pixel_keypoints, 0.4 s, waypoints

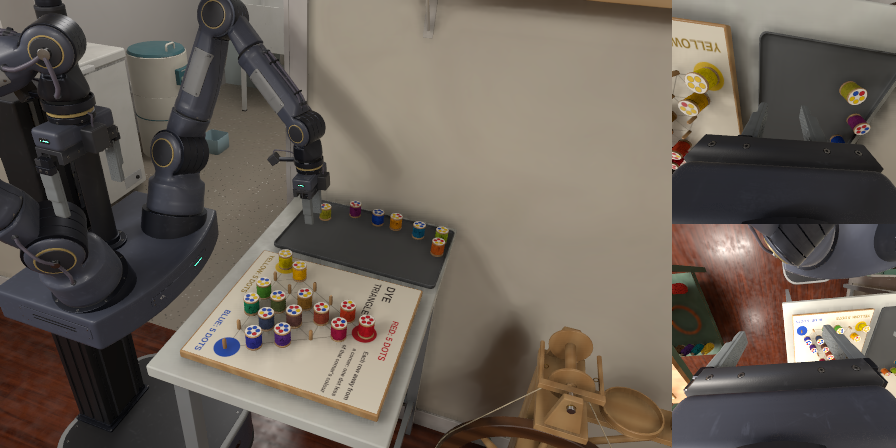R -383 -53 822, -4 84 55, 35 -50 79, 110. L -57 -26 1307, 5 85 52, 32 -51 80, 46. Base. Camera 791, 4 -84 -55

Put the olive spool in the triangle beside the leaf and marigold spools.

R238340500224478500284422500 L490398582492450579485466582 B500500500
